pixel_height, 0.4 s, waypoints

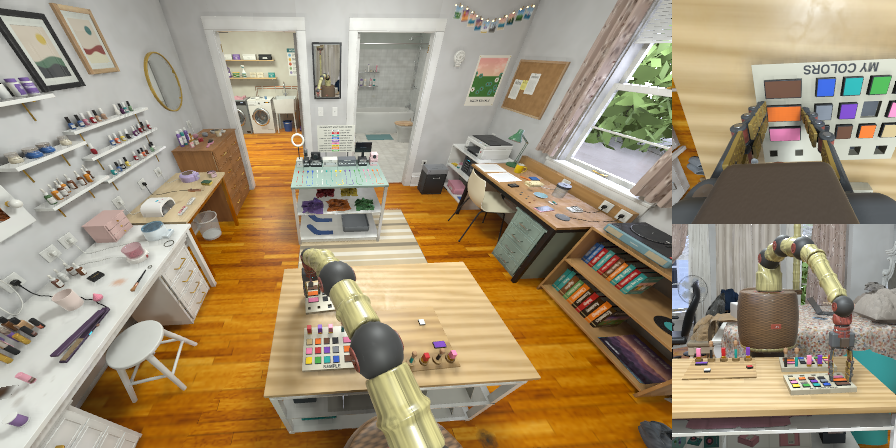R -124 1051 743, 0 100 0, 99 0 13, 55. Base. Camera 1092, 0 61 79, 100 0 0

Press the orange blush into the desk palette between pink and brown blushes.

R312291036500500500515 B500500500
